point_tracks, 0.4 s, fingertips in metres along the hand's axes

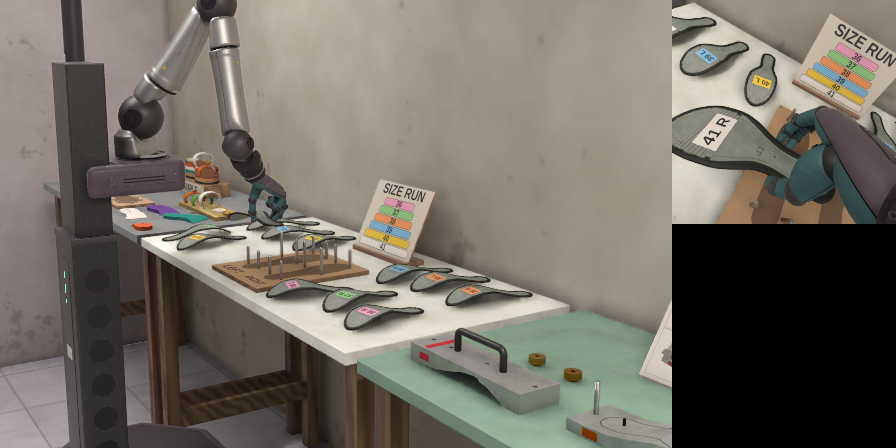R -189 -19 2370, -17 91 37, 84 -6 54, 42, tips 15 17 124, 24 76 125, 7 73 125, -10 43 56, -22 42 51. Base. Camera 601, 0 -98 -21
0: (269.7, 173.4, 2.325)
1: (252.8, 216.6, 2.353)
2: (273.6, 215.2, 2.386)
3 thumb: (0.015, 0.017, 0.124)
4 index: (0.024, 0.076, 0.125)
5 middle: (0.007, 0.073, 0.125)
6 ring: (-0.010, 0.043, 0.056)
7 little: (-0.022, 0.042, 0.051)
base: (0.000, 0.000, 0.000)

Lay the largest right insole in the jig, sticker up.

0: (272.0, 175.7, 2.288)
1: (260.9, 218.2, 2.336)
2: (278.9, 218.0, 2.345)
3 thumb: (0.018, 0.045, 0.117)
4 index: (0.023, 0.062, 0.122)
5 middle: (0.005, 0.059, 0.120)
6 ring: (-0.010, 0.044, 0.055)
7 little: (-0.021, 0.041, 0.051)
